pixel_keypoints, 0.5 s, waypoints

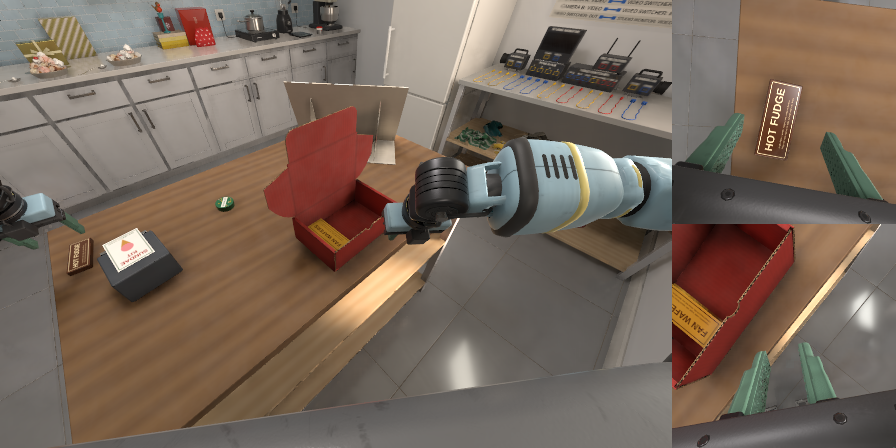R 144 23 548, -3 34 94, 100 -3 4, 30. L -665 28 586, -19 45 87, 83 -39 39, 78. Base. Head -7 46. Camera 535, 0 -69 -72

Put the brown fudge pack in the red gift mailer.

R582483500 L204514612260534583225552603 B500500500
